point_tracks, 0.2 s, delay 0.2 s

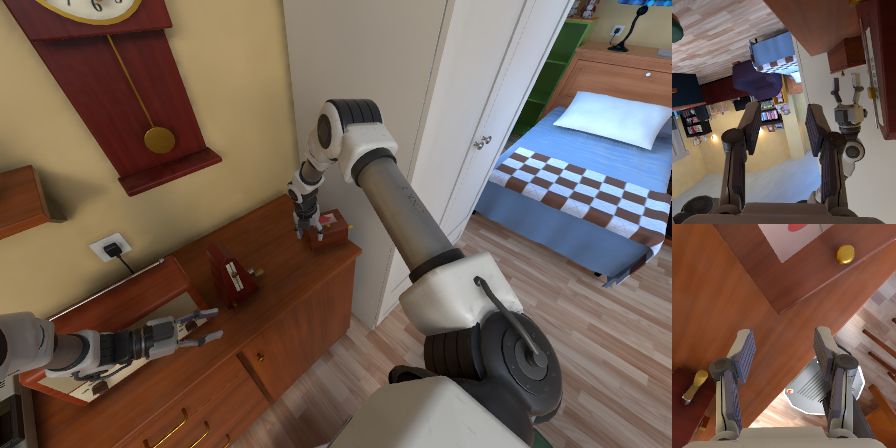R -89 38 904, 1 63 78, 99 11 -11, 58. L -304 248 653, 77 -3 64, -41 -79 45, 44. Camera 779, 0 -72 -69
0: (305.5, 210.8, 0.811)
1: (298.0, 232.8, 0.908)
2: (320.2, 235.4, 0.900)
10: (154.3, 338.0, 0.576)
11: (210.2, 310.7, 0.668)
12: (215.3, 335.6, 0.639)

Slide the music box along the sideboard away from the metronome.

0: (302.7, 196.1, 0.762)
1: (295.3, 221.3, 0.859)
2: (318.7, 223.8, 0.850)
10: (154.7, 337.7, 0.577)
11: (210.4, 310.5, 0.668)
12: (215.6, 335.4, 0.639)
